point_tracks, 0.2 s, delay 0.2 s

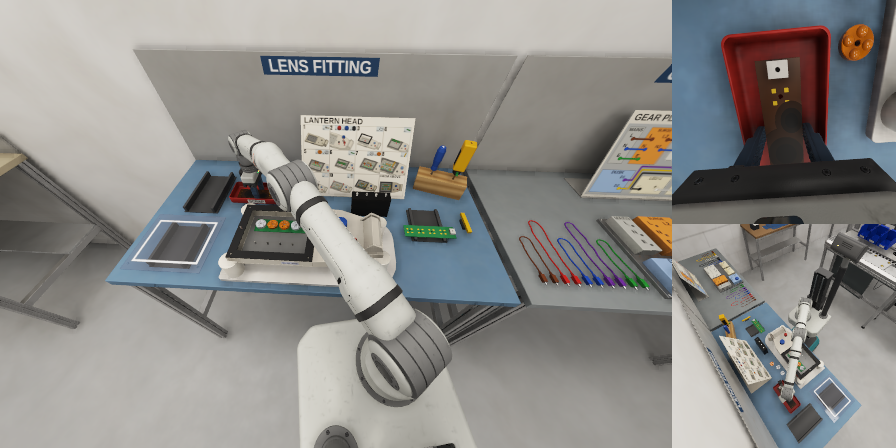R -317 -132 926, -1 63 78, -5 78 -63, 50. Base. Head -8 51. Camera 641, 0 -63 -78
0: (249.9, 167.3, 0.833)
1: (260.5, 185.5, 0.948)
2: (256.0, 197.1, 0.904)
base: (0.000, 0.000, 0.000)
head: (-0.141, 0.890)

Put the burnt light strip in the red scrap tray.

0: (250.0, 167.3, 0.833)
1: (261.1, 184.4, 0.952)
2: (255.6, 198.4, 0.899)
